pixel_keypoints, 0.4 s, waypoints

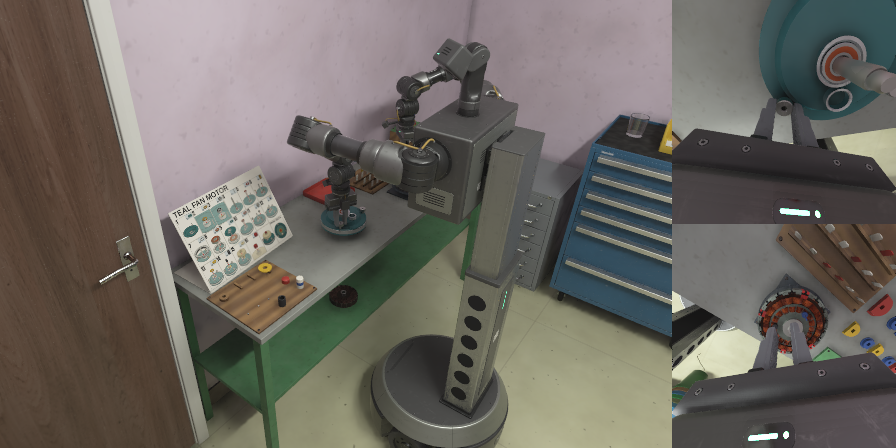R 287 -296 2153, 0 84 54, -18 -54 82, 19. L 18 -8 1919, 0 84 54, 90 -23 36, 23. Base. Camera 1121, 0 -84 -55

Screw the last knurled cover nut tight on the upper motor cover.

R568355500 L504454501508496494500493508 B500500500
